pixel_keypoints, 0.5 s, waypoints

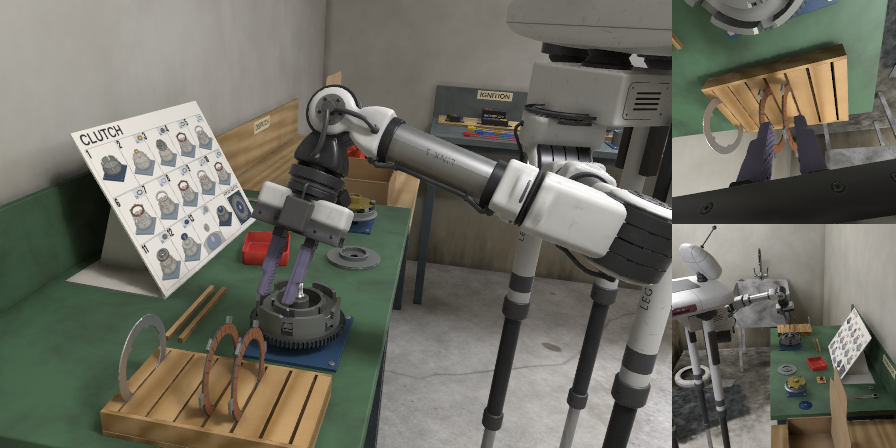R -71 80 679, -33 94 0, 93 32 -19, 22. Base. Camera 424, 6 -94 -35

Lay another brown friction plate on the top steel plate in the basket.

R436471503404614472441621472 B500500500
